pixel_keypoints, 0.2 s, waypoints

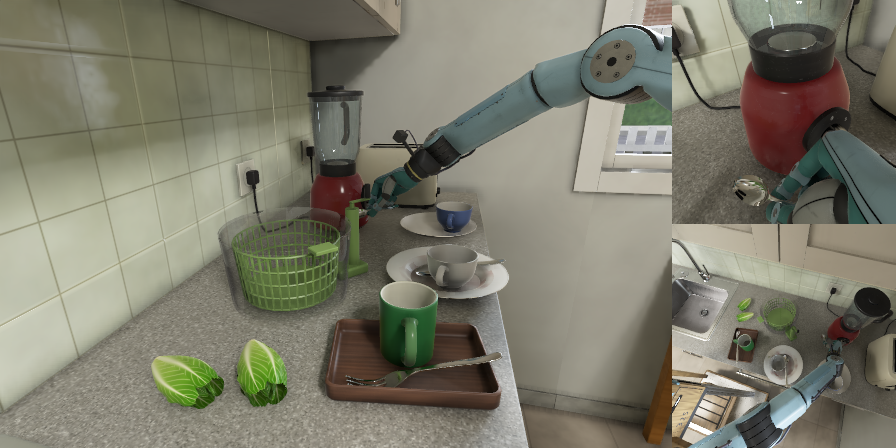R 91 -34 997, -50 86 -5, -43 -20 88, 0, tips 15 39 124, 17 51 126, 6 43 71, -10 40 63, -22 39 57. Camera 370, -3 -94 -33

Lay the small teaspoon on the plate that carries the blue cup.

R598406571580464575576462582t500503499i500498499m500500501r500500500l500500501
